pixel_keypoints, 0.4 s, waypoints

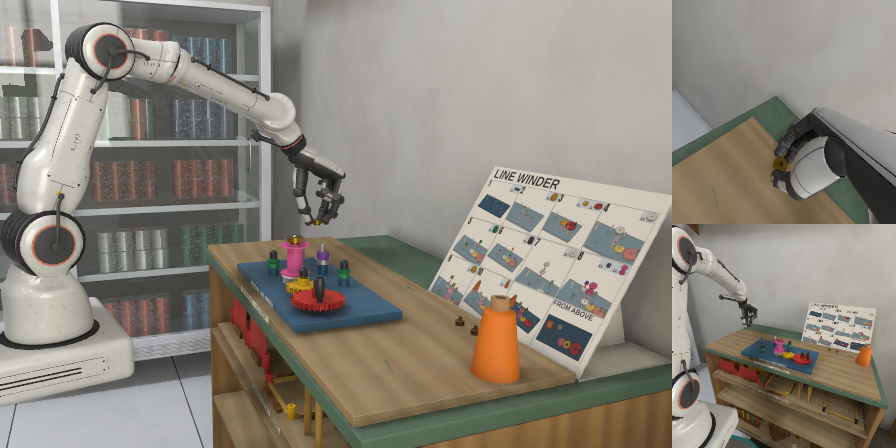R -51 -18 1535, -1 98 20, 80 -11 59, 22, tips 22 46 176, 34 89 178, 8 89 177, -14 61 79, -31 59 72. Base. Camera 389, 2 -98 -20

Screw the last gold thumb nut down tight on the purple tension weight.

R483405385480485387486483387t500508498i499497499m500495498r500500500l501500500 B500500500
